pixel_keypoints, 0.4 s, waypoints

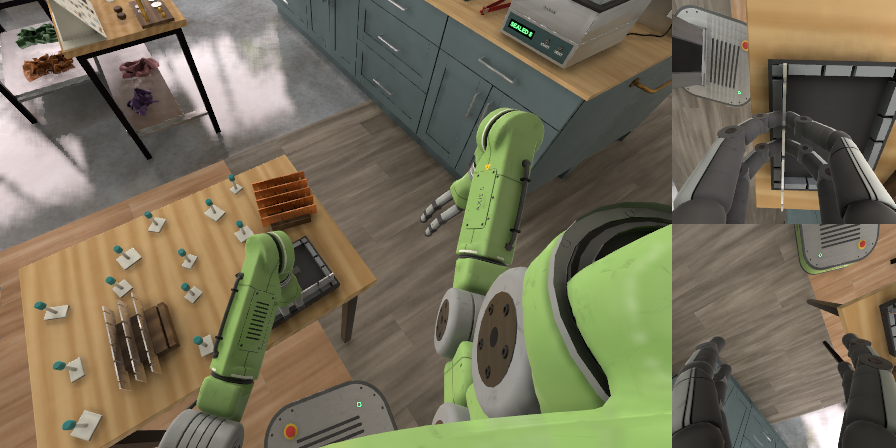R 276 -6 733, 0 54 84, -99 12 -8, 126, tips 18 -74 147, 18 74 147, -18 74 147, -18 -74 147. L -120 191 801, 0 54 84, -55 -70 45, 0, tips 18 6 146, 18 -7 146, -18 -6 146, -18 6 145. Base. Camera 1588, 0 -54 -84

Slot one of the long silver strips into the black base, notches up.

R640444500 L445588508t500488493i500519489m500519490r500483491 B500500500
